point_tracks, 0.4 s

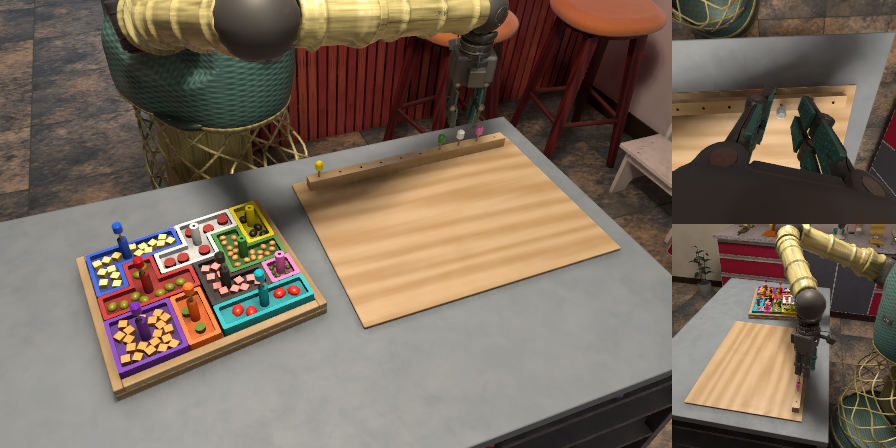R 267 -233 1191, -1 69 72, 100 -1 3, 32. Base. Camera 748, 2 -73 -69
0: (471.6, 62.0, 1.104)
1: (448.8, 113.1, 1.190)
2: (473.2, 112.9, 1.191)
base: (0.000, 0.000, 0.000)

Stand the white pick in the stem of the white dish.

0: (470.7, 66.2, 1.110)
1: (448.1, 116.7, 1.196)
2: (472.5, 116.5, 1.197)
